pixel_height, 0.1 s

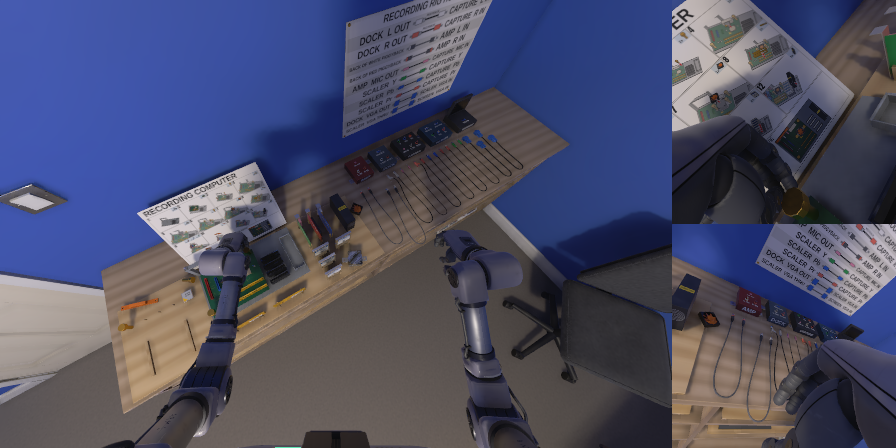R 331 679 213, 0 100 0, -1 0 100, 32, tips 15 23 124, 23 70 125, 5 70 126, -13 70 122, -33 70 109. L -362 852 278, -1 100 1, 12 1 -99, 0, tips 6 -53 115, 21 -57 125, 5 -58 124, -12 -43 56, -28 -40 51. Base. Head 0 66. Camera 927, 0 91 41, 100 0 0

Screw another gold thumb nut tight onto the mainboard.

R440251247500500500501t500500500i500500500m500500500r500500500l500500500 L245249072499500500500t510496498i499513495m500510495r500500502l500501502 B500500500
